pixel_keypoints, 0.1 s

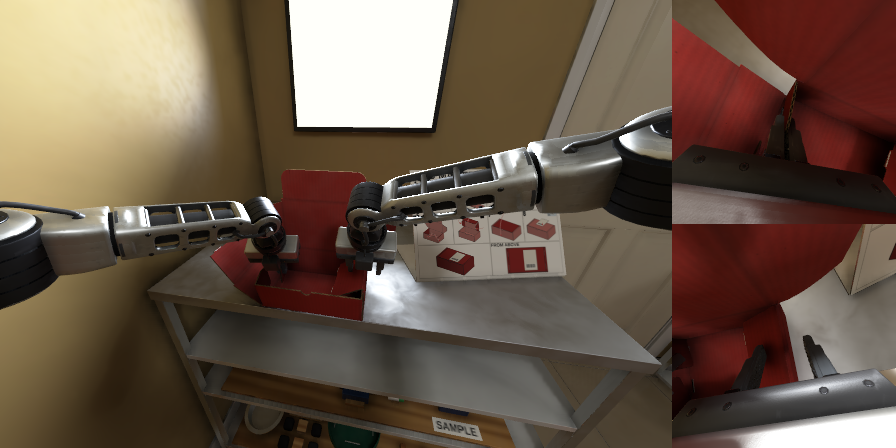R 65 99 512, 8 60 80, 98 8 -16, 52. L -140 115 582, -1 61 80, 100 0 1, 2. Base. Camera 1255, 0 -90 -43

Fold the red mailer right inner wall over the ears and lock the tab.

R530544536515580527542585529 L436529502450566500444566501 B500500500
